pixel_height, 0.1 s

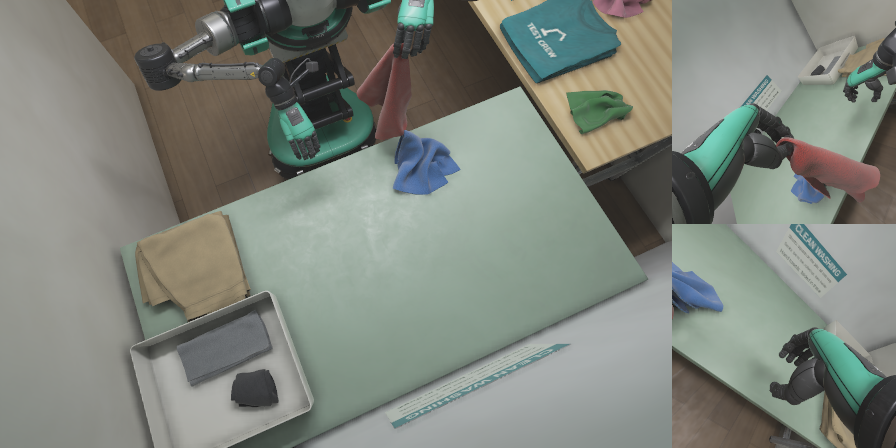R -99 1010 539, 5 100 -8, 51 -9 -86, 42, tips 15 19 124, 21 75 125, 4 76 125, -13 76 122, -28 78 109. L 140 800 674, -5 97 -24, 17 25 95, 0, tips 17 -43 123, 24 -57 126, 5 -55 125, -13 -50 121, -28 -52 110. Base. Camera 1206, -2 96 29, 100 2 0

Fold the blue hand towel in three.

R319148184501491501490t500505500i500496500m500496500r500496500l500496500 L408051405500494500500t503471484i496519492m500509496r500500500l500500500 B500500500
